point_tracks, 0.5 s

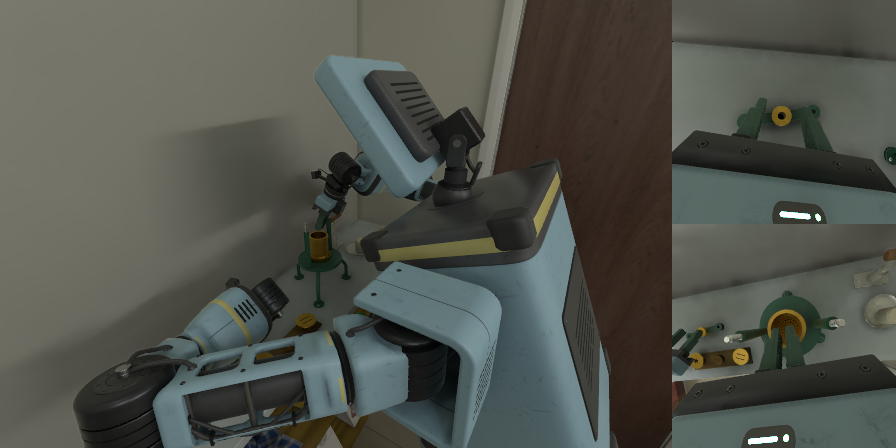R -50 3 938, -36 74 57, 48 -37 79, 7. L -241 267 790, -46 51 73, 68 -32 66, 48. Base. Camera 636, -3 -90 -43
0: (332.5, 193.3, 0.870)
1: (316.7, 225.6, 0.928)
2: (321.3, 222.4, 0.949)
10: (255.6, 310.6, 0.703)
11: (254.7, 317.4, 0.813)
12: (231.8, 331.6, 0.768)
base: (0.000, 0.000, 0.000)

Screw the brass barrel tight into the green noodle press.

0: (318.0, 187.8, 0.888)
1: (314.8, 225.6, 0.930)
2: (319.6, 222.2, 0.953)
10: (255.6, 310.5, 0.703)
11: (254.7, 317.4, 0.813)
12: (231.8, 331.5, 0.768)
